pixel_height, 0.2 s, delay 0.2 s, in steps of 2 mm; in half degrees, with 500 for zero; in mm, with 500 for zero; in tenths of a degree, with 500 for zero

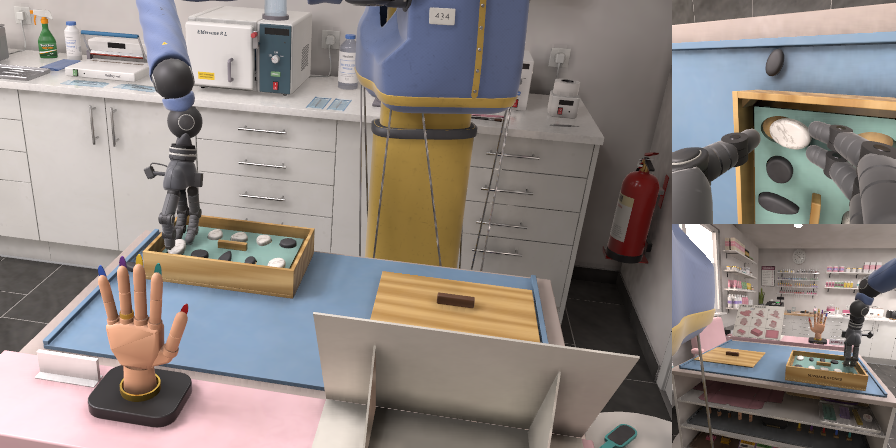R -331 699 1419, -6 96 -26, 19 27 95, 54, tips 0 -39 177, 15 37 178, -15 38 178. Base. Camera 1629, 2 42 91, 100 -5 0

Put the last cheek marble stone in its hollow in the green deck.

R176235466500500500499t500501500i500500500m500500500 B500500500
